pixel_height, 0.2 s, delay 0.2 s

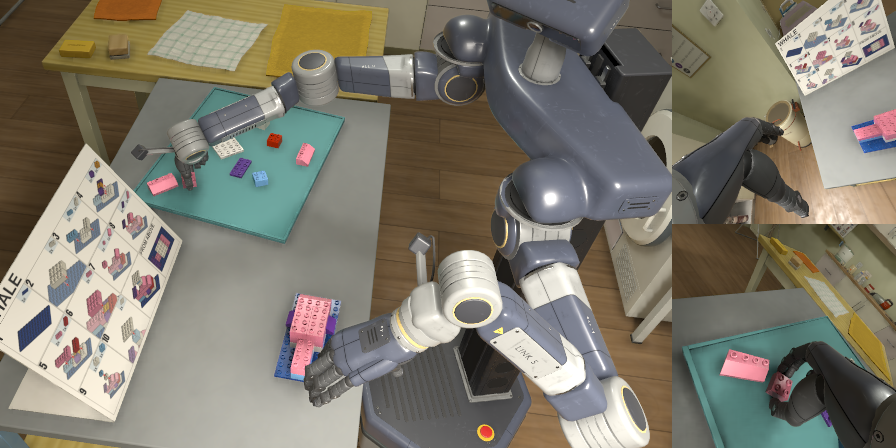R -303 1006 1041, 0 100 0, -26 0 97, 39, tips 15 20 124, 24 74 125, 6 74 125, -10 40 65, -21 39 59. L 64 753 401, 0 100 0, 99 0 13, 96, tips 15 12 123, 21 -106 124, 4 -106 125, -13 -107 122, -28 -104 102. Base. Camera 1034, 4 74 67, 100 -5 0

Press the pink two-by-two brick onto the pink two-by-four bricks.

R188177027500500500494t500503501i500497500m500497501r500500501l501500500 L354373280 B500500500
